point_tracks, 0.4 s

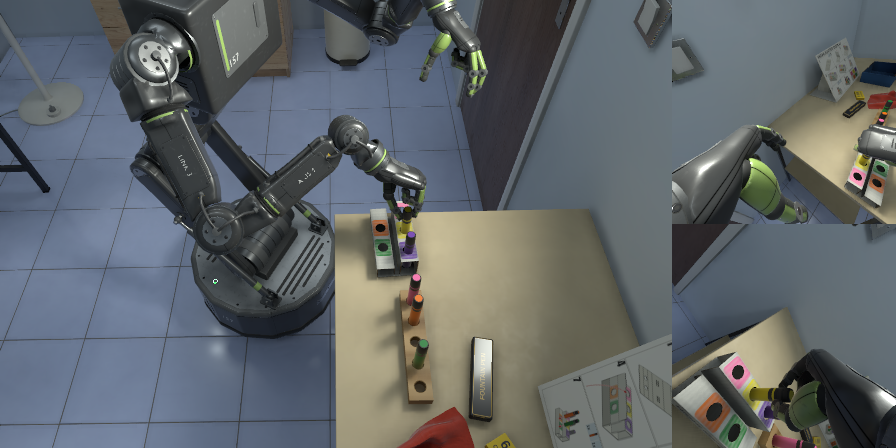R 148 -22 1054, 13 87 48, 98 -18 7, 6, tips 16 32 124, 16 62 125, 7 45 62, -10 42 56, -22 41 51. L 231 -293 1052, -18 84 52, -88 -37 30, 88, tips 15 5 124, 24 -98 125, 6 -98 125, -9 -40 66, -21 -39 60. Base. Camera 967, -3 -58 -81
0: (402.4, 158.7, 0.996)
1: (399.9, 213.5, 1.053)
2: (412.3, 211.2, 1.055)
3: (0.016, 0.032, 0.124)
4: (0.016, 0.062, 0.125)
5: (0.007, 0.045, 0.062)
6: (-0.010, 0.042, 0.056)
7: (-0.022, 0.041, 0.051)
10: (464.7, 21.4, 0.990)
11: (422.4, 74.3, 1.068)
12: (471.6, 89.4, 1.036)
13: (0.015, 0.005, 0.124)
14: (0.024, -0.098, 0.125)
15: (0.006, -0.098, 0.125)
16: (-0.009, -0.040, 0.066)
17: (-0.021, -0.039, 0.060)
base: (0.000, 0.000, 0.000)

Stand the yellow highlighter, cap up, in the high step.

0: (401.7, 164.7, 1.010)
1: (400.8, 218.0, 1.068)
2: (410.1, 216.3, 1.069)
3: (0.016, 0.033, 0.123)
4: (0.016, 0.061, 0.124)
7: (-0.021, 0.041, 0.052)
10: (464.7, 21.4, 0.989)
11: (422.3, 74.3, 1.068)
12: (471.7, 89.4, 1.036)
13: (0.015, 0.004, 0.124)
15: (0.006, -0.099, 0.125)
